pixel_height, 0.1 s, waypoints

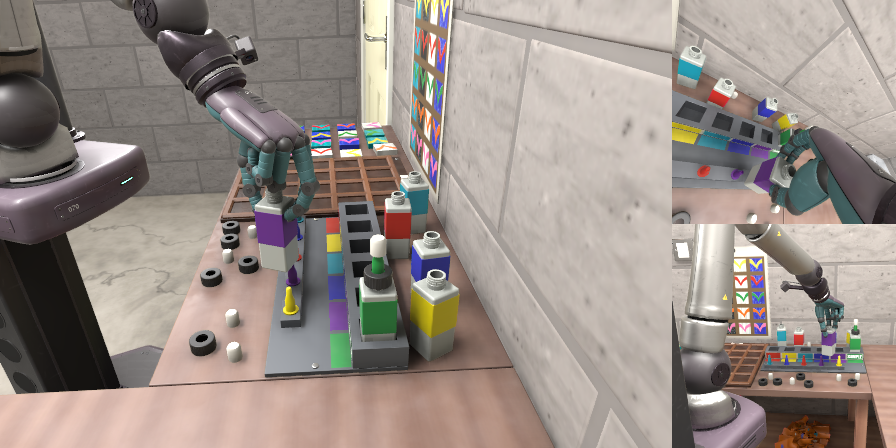R -78 231 486, -6 99 -13, 93 1 -37, 31, tips 15 23 124, 24 68 126, 6 69 125, -10 41 56, -22 41 51. Base. Camera 370, -2 47 88, 100 4 0

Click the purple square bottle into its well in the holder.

R305207138500485500485t502520494i499488497m500492497r500500500l501499501 B500500500
